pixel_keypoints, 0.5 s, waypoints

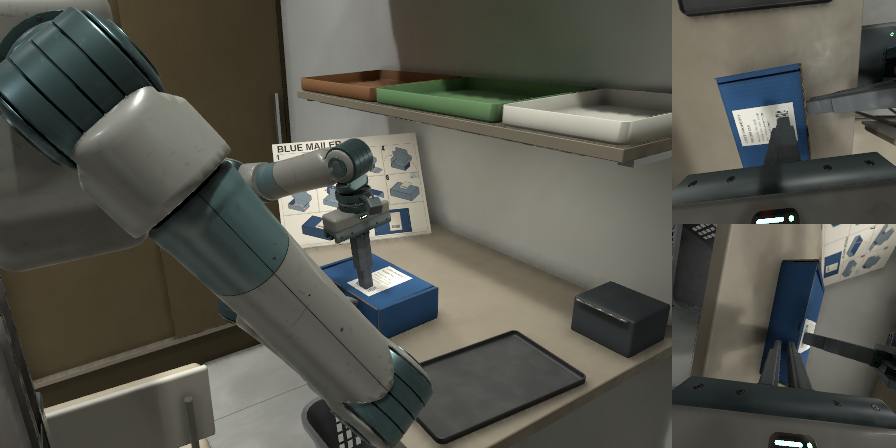R 24 163 1060, 69 16 71, 28 -96 -5, 12. L 60 116 1099, 14 90 41, -83 33 -45, 0. Base. Camera 581, -5 -93 -35

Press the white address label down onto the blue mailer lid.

R469617502508647503517597502 L520507500514593491538578507 B500500500
